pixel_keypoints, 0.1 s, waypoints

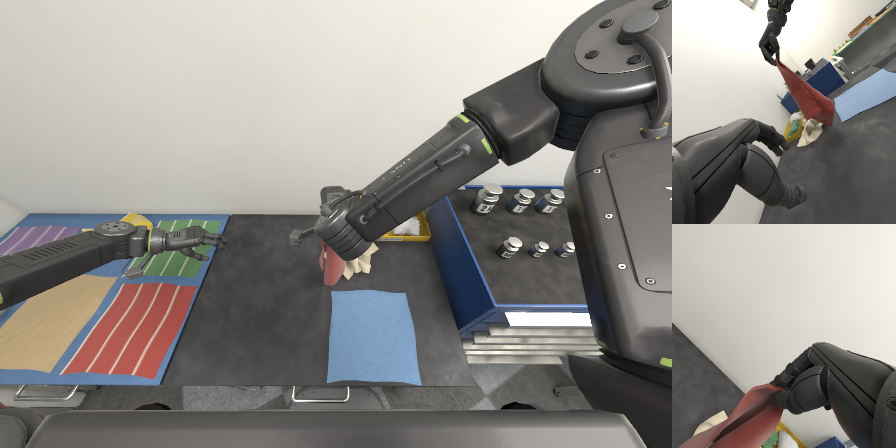R -16 -27 523, -4 31 95, -10 -95 31, 0, tips 13 30 105, 22 40 105, 6 40 105, -9 36 47, -18 35 43. L -339 79 624, 38 48 79, -85 53 8, 48, tips 13 -9 105, 20 -69 105, 5 -70 105, -8 -34 55, -18 -33 50. Base. Head 0 50. Camera 1527, 0 -64 -77

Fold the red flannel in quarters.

R470442510473484507471473506t501519492i495491496m497492495r500500500l500500500 L344516534375553528394537508t500500500i500501500m500500500r500500500l500500500 B501499500 E501500
